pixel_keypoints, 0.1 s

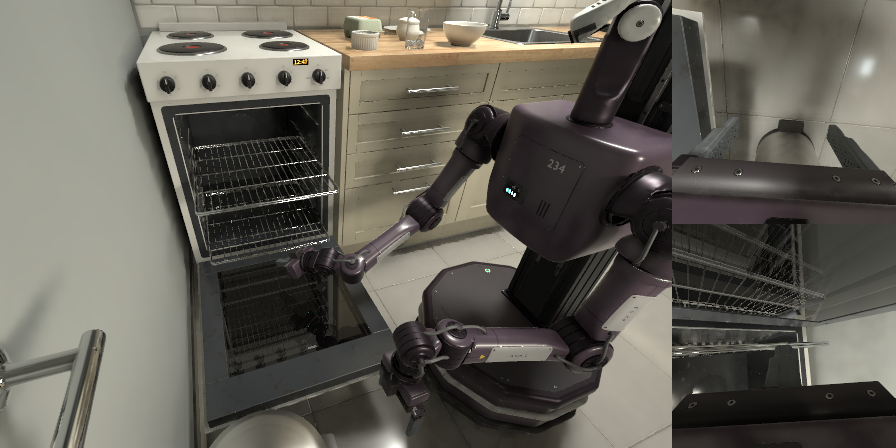R -184 129 1124, -77 9 64, -52 49 -70, 0. L 136 404 758, -6 84 54, 38 52 -77, 110. Camera 1091, 3 -81 -59

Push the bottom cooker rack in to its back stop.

R466549526445546527439553521 L568718500
